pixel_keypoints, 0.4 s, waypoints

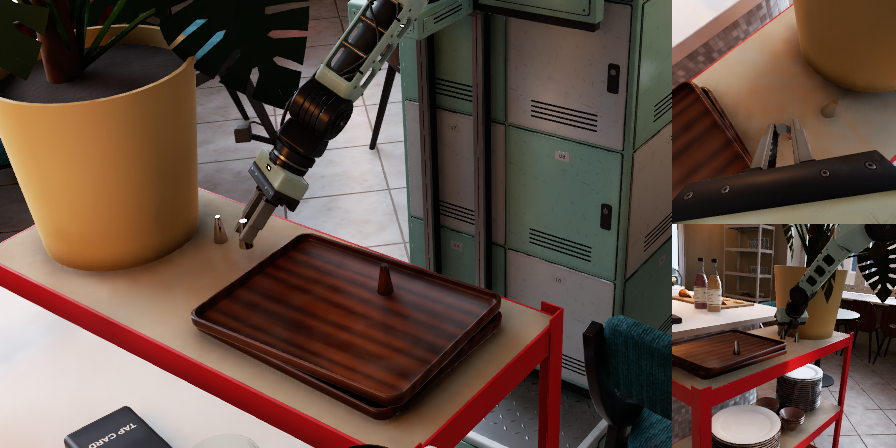R -140 10 1690, -53 82 22, -35 -45 82, 19. Camera 890, -8 -86 -50

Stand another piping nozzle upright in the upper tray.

R451409497414512499408499495
